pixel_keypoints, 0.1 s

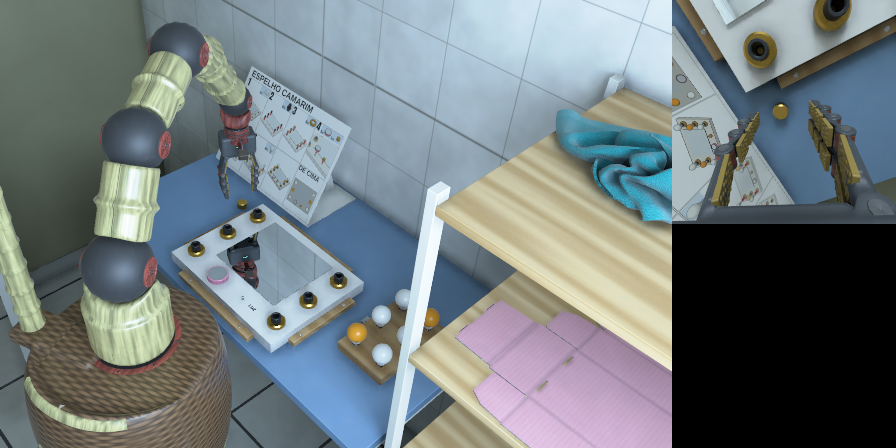R -265 -103 1953, -5 75 66, -94 18 -28, 66. Base. Camera 1307, 5 -75 -66

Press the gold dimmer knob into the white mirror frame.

R403391507419437509389449505 B500500500
